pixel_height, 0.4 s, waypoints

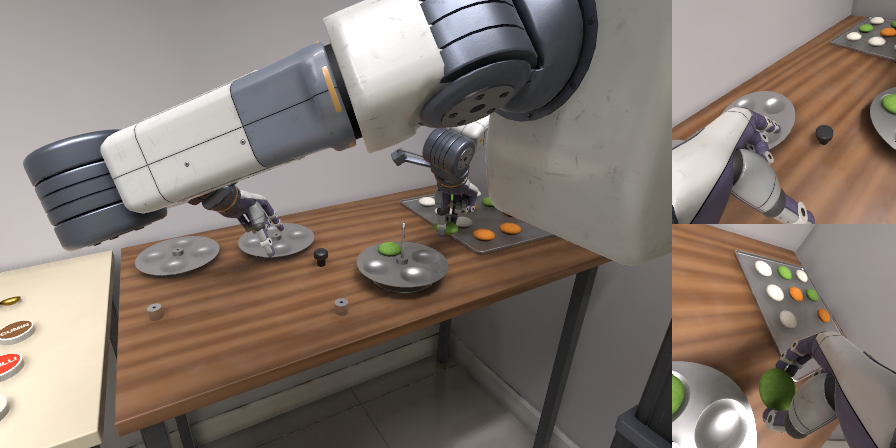R 235 386 826, 0 100 1, 47 -1 88, 46, tips 15 15 124, 24 77 126, 7 76 126, -10 41 61, -22 40 55. L -140 381 773, 45 89 -2, -4 0 -100, 72, tips 15 12 123, 15 -106 124, 6 -43 74, -10 -41 66, -21 -39 59. Base. Camera 484, -1 42 91, 100 3 0

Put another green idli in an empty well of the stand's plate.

R424244091500496500485t500505500i500498500m500497500r500500500l500500501 L274237103500500500501t500500501i500500500m500500501l500500500 B500500500
